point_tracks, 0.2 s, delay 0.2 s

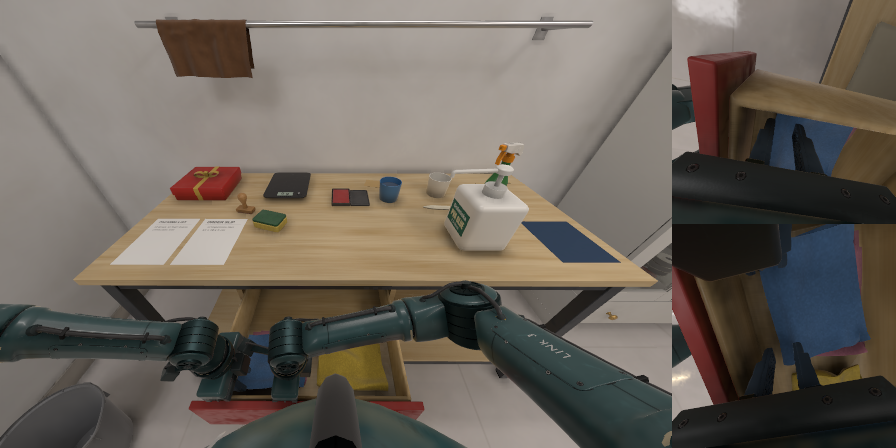R -106 353 511, -13 74 66, -1 -67 74, 24. L -214 355 515, 11 74 66, 0 -67 75, 24. Base. Head 0 38. Camera 1216, 0 -79 -62
0: (287.7, 360.2, 0.432)
1: (287.0, 389.6, 0.495)
2: (289.7, 366.6, 0.528)
10: (218.1, 359.7, 0.435)
11: (244.6, 366.4, 0.531)
12: (238.7, 389.1, 0.498)
base: (0.000, 0.000, 0.000)
head: (-0.001, 0.663)

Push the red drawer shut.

0: (286.1, 342.7, 0.417)
1: (285.6, 375.5, 0.480)
2: (288.5, 352.7, 0.513)
10: (214.1, 342.5, 0.421)
11: (242.1, 352.6, 0.516)
12: (235.8, 375.0, 0.483)
